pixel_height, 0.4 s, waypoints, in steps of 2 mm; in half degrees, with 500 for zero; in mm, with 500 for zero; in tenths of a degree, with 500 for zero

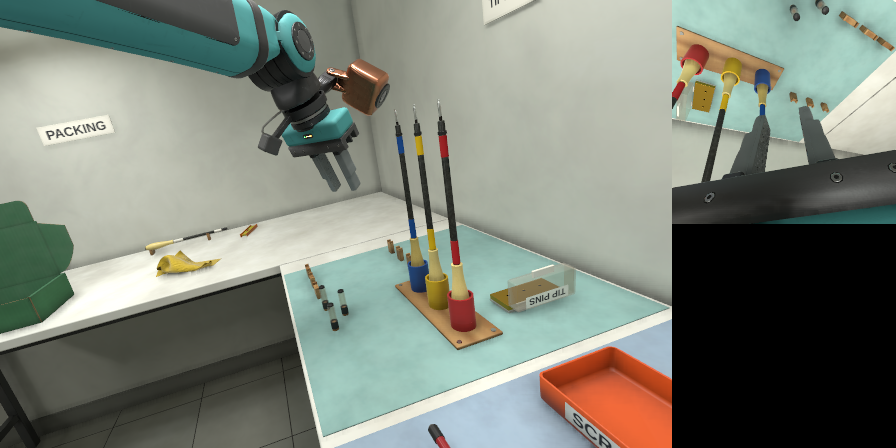R -7 99 591, 24 92 31, -80 0 61, 32. Base. Camera 1092, -6 28 96, 98 20 0

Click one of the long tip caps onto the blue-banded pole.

R325281414505500497500 B500500500
